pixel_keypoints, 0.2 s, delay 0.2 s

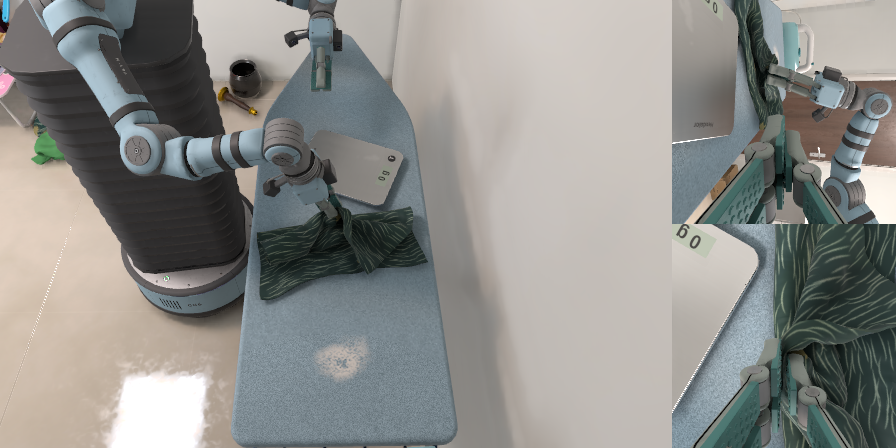R -12 -32 978, 31 43 85, 15 86 -49, 3. L -33 -308 1072, -1 93 -38, -4 -38 -92, 0. Camera 1735, 1 -57 -82

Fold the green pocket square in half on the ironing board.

R466388538481429537483439541 L485225500
